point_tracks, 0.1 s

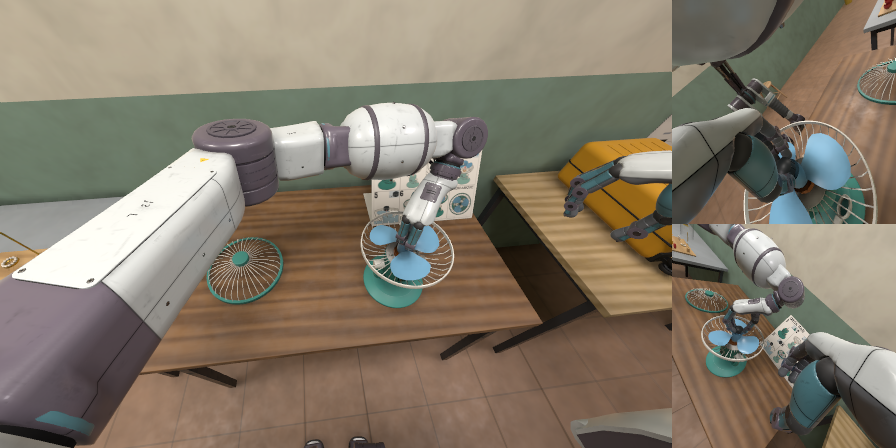R 487 -9 447, -1 64 77, -55 -65 53, 54, tips 21 21 153, 34 95 155, 9 95 154. L 193 29 629, 3 64 77, 49 -68 55, 23, tips 22 -36 153, 33 -79 154, 9 -78 154. Camera 760, 0 -64 -77
0: (667.4, 164.5, 0.354)
1: (621.6, 231.2, 0.427)
2: (576.5, 205.9, 0.466)
3: (0.021, 0.021, 0.153)
4: (0.034, 0.095, 0.155)
5: (0.009, 0.095, 0.154)
10: (420.1, 201.6, 0.537)
11: (411.6, 228.6, 0.641)
12: (406.4, 240.1, 0.618)
13: (0.022, -0.036, 0.153)
14: (0.033, -0.079, 0.154)
15: (0.009, -0.078, 0.154)

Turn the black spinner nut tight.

0: (667.9, 164.7, 0.354)
1: (621.9, 231.5, 0.427)
2: (576.6, 206.0, 0.466)
4: (0.034, 0.094, 0.155)
10: (421.3, 202.0, 0.535)
11: (412.6, 231.6, 0.634)
12: (405.7, 237.2, 0.623)
13: (0.021, -0.050, 0.150)
14: (0.032, -0.074, 0.153)
15: (0.009, -0.073, 0.152)
